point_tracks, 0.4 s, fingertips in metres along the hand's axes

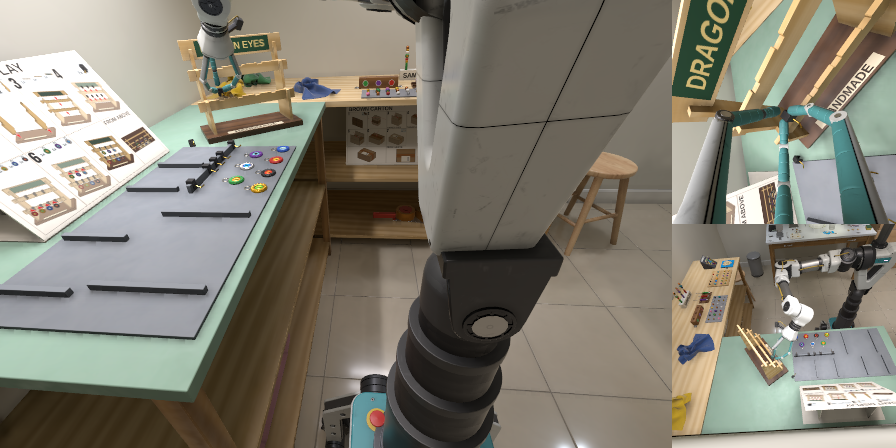R -342 -401 902, -30 27 92, 40 91 -13, 14, tips 0 -13 199, 12 7 200, -12 7 200. Base. Camera 1143, -5 -82 -58
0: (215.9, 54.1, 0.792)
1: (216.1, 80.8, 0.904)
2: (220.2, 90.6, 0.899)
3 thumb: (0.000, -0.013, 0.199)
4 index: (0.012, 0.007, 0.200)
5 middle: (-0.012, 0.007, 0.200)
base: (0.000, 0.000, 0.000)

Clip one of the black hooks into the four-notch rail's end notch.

0: (217.3, 58.5, 0.797)
1: (217.7, 86.4, 0.908)
2: (219.8, 92.2, 0.905)
3 thumb: (0.000, -0.013, 0.200)
4 index: (0.006, 0.006, 0.198)
5 middle: (-0.006, 0.006, 0.199)
